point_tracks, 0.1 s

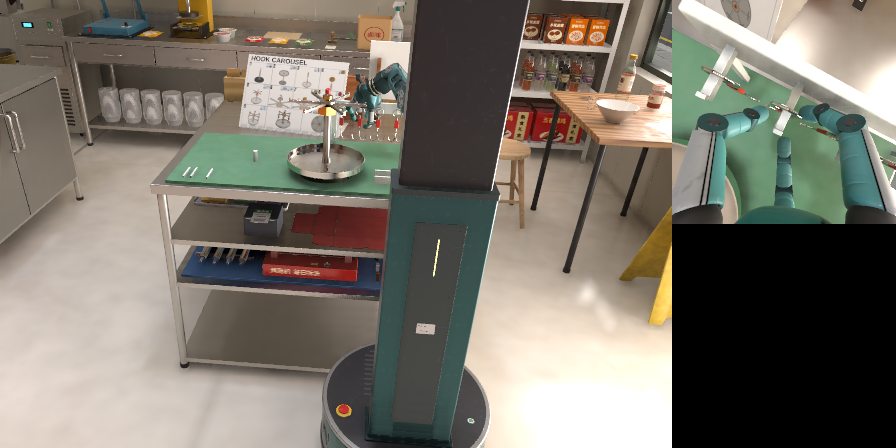R 96 -385 1975, -13 51 85, 98 20 4, 43, tips 0 -30 152, 26 15 152, -26 15 152. Base. Camera 1558, 4 -87 -49
0: (367.4, 94.4, 1.873)
1: (352.9, 116.0, 1.974)
2: (369.7, 119.6, 1.976)
3: (0.000, -0.030, 0.152)
4: (0.026, 0.015, 0.152)
5: (-0.026, 0.015, 0.152)
base: (0.000, 0.000, 0.000)

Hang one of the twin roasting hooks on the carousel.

0: (365.8, 96.6, 1.884)
1: (352.8, 118.3, 1.985)
2: (366.9, 121.2, 1.987)
3: (0.000, -0.024, 0.152)
4: (0.020, 0.012, 0.152)
5: (-0.021, 0.012, 0.152)
